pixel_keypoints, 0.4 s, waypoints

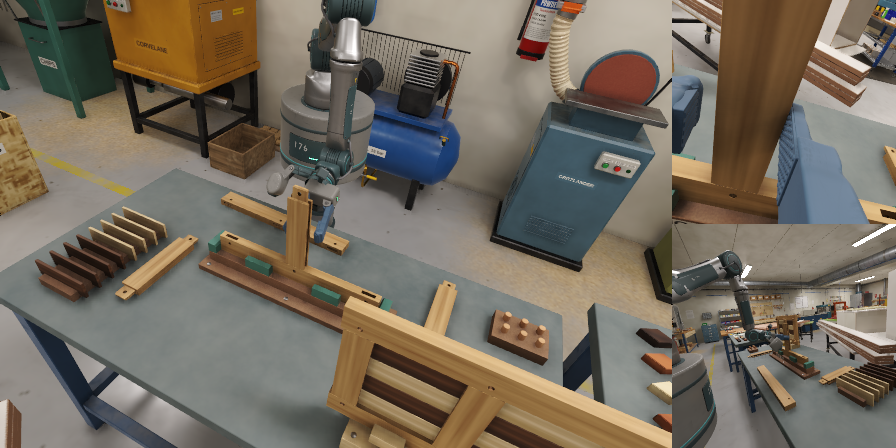R -105 9 895, -43 72 -55, -90 -33 27, 60. Base. Camera 1535, 10 -77 -63

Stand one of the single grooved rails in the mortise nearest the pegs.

R479449507470509507440492507 B500500500
